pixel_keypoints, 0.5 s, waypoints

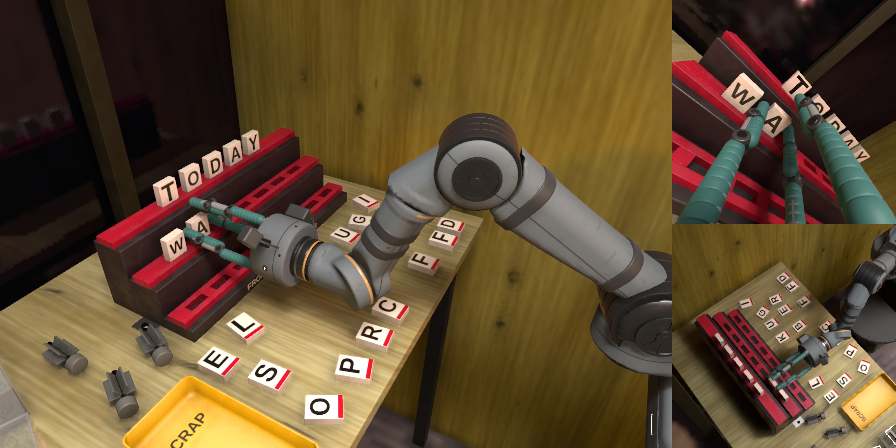R -224 -9 810, -87 -29 40, 1 -83 -56, 43. Base. Camera 571, 0 -83 -55

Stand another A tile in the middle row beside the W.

R423524501369517503362466499 B500500500
